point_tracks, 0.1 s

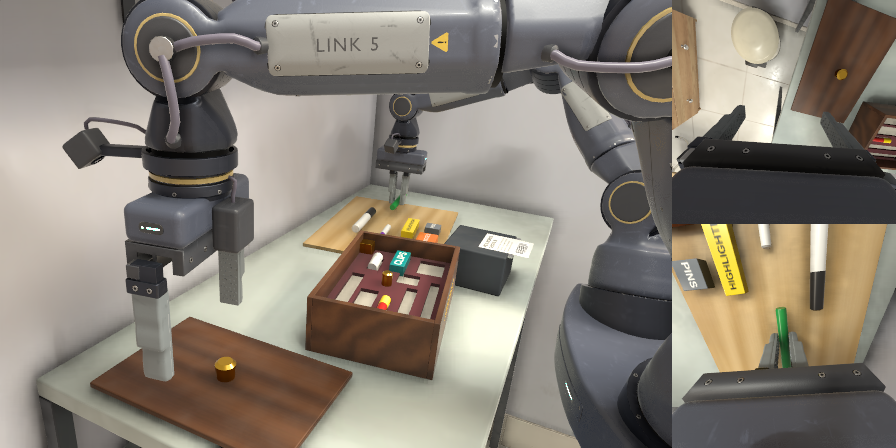R 148 -61 1235, -6 93 35, -94 -17 31, 14. L -117 84 438, -5 93 35, 26 -33 91, 110. Base. Camera 416, 5 -93 -35
0: (401.5, 148.7, 1.192)
1: (403.4, 198.8, 1.230)
2: (389.6, 196.6, 1.240)
10: (191.7, 186.9, 0.396)
11: (232.2, 287.9, 0.497)
12: (153.8, 365.5, 0.379)
base: (0.000, 0.000, 0.000)

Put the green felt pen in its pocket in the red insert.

0: (403.7, 130.4, 1.164)
1: (405.0, 182.2, 1.202)
2: (392.0, 180.2, 1.211)
10: (191.8, 187.1, 0.396)
11: (232.1, 288.0, 0.497)
12: (153.7, 365.7, 0.379)
